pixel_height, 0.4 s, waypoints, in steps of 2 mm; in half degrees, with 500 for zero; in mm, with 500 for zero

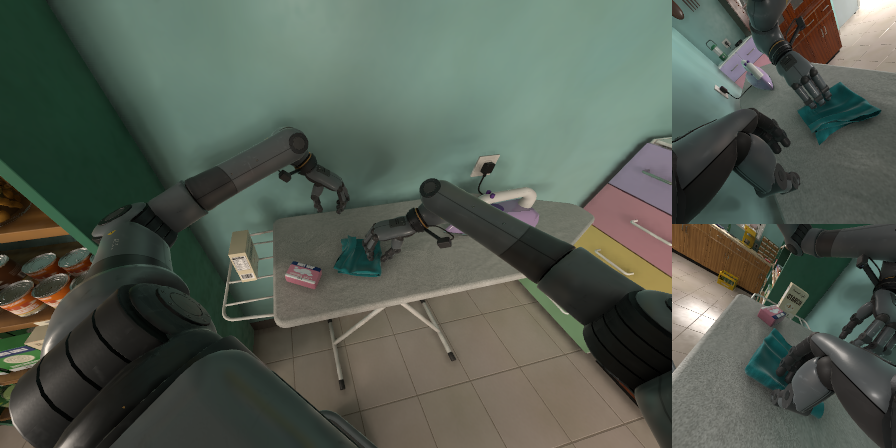R 118 503 399, -18 98 -6, -98 -17 13, 19, tips 17 28 124, 25 64 125, 6 63 124, -14 62 121. L -20 430 526, 0 100 0, -100 0 0, 40, tips 17 -19 124, 26 -75 125, 6 -75 125, -15 -75 121. Camera 1402, 0 69 73, 100 0 0

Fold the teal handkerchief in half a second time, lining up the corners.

R374255449499500488486t500507500i500492500m500492500r501491500 L328207486500500500501t500500500i500500500r500500500
